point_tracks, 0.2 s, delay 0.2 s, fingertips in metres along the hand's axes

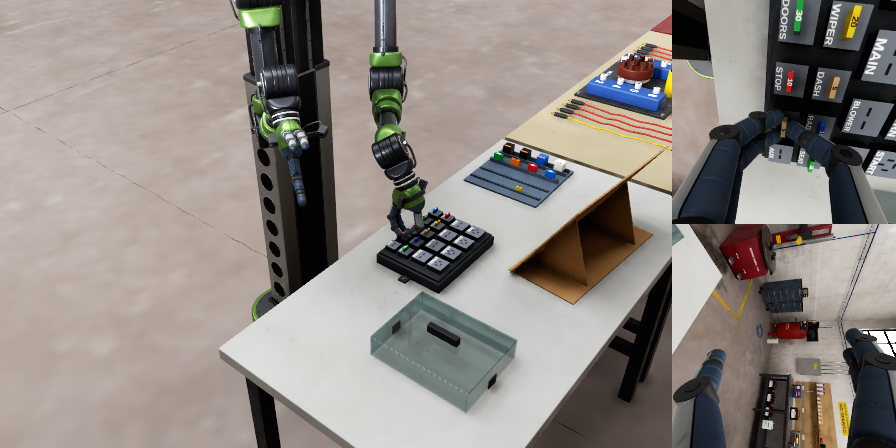R -72 -103 1361, 23 69 -68, 0 -70 -71, 126, tips 0 -75 146, 12 74 147, -12 74 147. L 184 21 1800, -3 78 62, 76 42 -49, 1, tips 0 9 144, 12 -9 146, -12 -8 146. Base. Camera 1966, -4 -81 -58
0: (288.6, 136.1, 1.443)
1: (300.7, 198.3, 1.413)
2: (297.9, 143.5, 1.309)
3 thumb: (0.000, -0.075, 0.146)
4 index: (0.012, 0.074, 0.147)
5 middle: (-0.012, 0.074, 0.147)
10: (408.1, 194.4, 1.725)
11: (406.9, 232.3, 1.795)
12: (400.6, 229.0, 1.805)
13 thumb: (0.000, 0.009, 0.144)
14 index: (0.012, -0.009, 0.146)
15 middle: (-0.012, -0.008, 0.146)
base: (0.000, 0.000, 0.000)

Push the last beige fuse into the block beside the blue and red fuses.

0: (288.7, 136.1, 1.442)
1: (300.7, 198.3, 1.412)
2: (298.0, 143.5, 1.308)
10: (408.4, 194.0, 1.724)
11: (408.0, 232.3, 1.792)
12: (400.1, 228.2, 1.805)
13 thumb: (0.000, 0.012, 0.144)
14 index: (0.012, -0.011, 0.146)
15 middle: (-0.012, -0.010, 0.146)
